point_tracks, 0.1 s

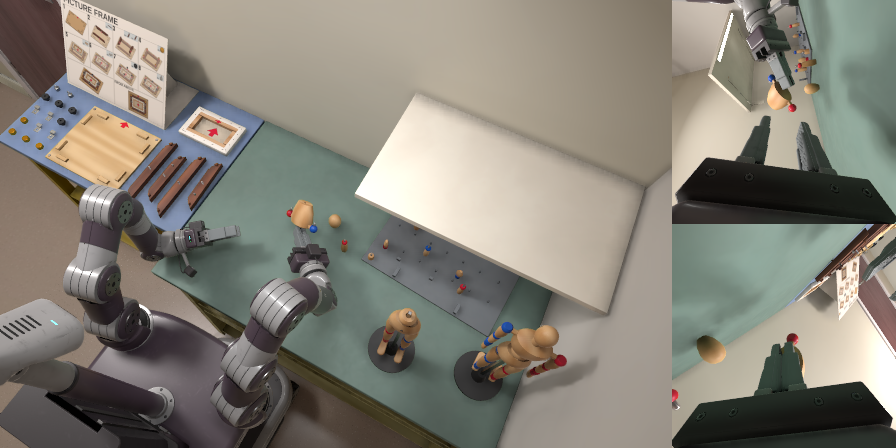R -100 24 1307, -29 -74 61, -87 -5 -48, 5. L -280 20 1303, 98 -19 3, -2 5 100, 38. Base. Camera 1284, 0 -44 -90
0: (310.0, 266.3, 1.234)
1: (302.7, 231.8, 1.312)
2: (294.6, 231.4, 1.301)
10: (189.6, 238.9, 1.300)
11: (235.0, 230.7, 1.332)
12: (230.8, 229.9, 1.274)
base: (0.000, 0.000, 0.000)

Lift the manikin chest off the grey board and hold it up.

0: (303.5, 271.0, 1.232)
1: (292.5, 236.4, 1.307)
2: (286.4, 235.8, 1.295)
10: (189.7, 238.9, 1.300)
11: (235.1, 230.7, 1.332)
12: (230.8, 229.9, 1.273)
